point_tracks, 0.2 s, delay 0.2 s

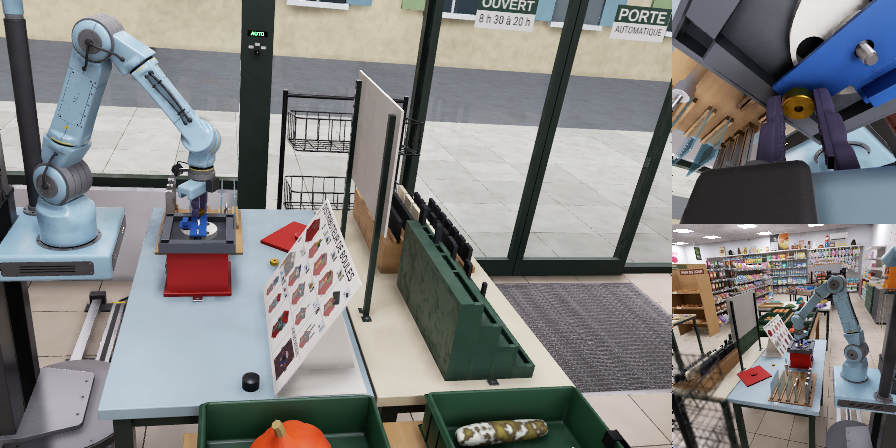R -356 -41 1553, -9 90 42, -37 36 -86, 23. Base. Camera 1625, 9 -90 -42
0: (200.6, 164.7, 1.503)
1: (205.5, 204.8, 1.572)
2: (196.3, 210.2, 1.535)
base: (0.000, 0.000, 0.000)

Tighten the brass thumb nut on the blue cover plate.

0: (201.6, 164.7, 1.504)
1: (204.5, 206.4, 1.562)
2: (199.2, 208.7, 1.545)
